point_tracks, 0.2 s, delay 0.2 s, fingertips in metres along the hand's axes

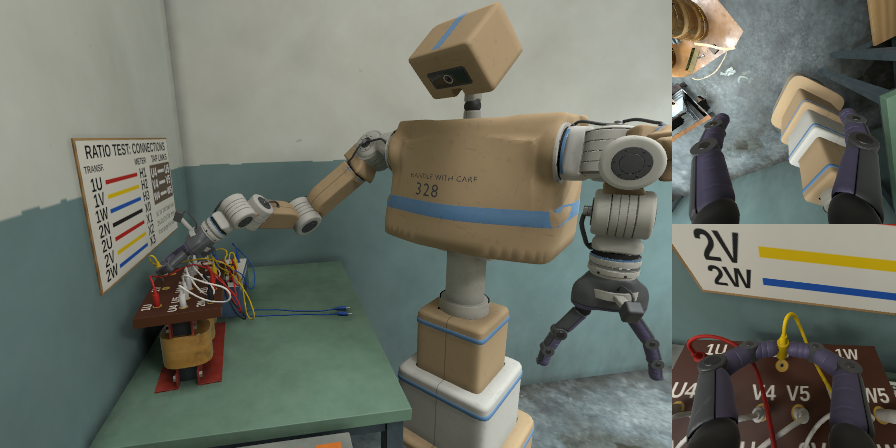R -424 112 875, -79 60 -7, -25 -22 94, 7, tips 0 -13 130, 0 10 131. L 401 214 562, 3 97 24, -96 -4 28, 126, tips 0 75 146, 0 -74 147. Base. Camera 531, -3 -97 -23
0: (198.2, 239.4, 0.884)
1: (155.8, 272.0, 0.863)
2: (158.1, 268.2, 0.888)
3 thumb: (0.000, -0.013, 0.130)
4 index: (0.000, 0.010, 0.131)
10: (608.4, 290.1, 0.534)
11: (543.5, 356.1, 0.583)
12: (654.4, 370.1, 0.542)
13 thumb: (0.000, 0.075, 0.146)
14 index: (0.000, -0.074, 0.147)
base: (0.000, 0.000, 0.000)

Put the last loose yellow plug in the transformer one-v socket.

0: (198.9, 240.6, 0.885)
1: (156.5, 272.4, 0.866)
2: (158.2, 269.6, 0.885)
3 thumb: (0.000, -0.004, 0.124)
4 index: (0.000, -0.004, 0.122)
10: (608.5, 290.1, 0.534)
11: (543.6, 356.2, 0.582)
12: (654.5, 370.1, 0.542)
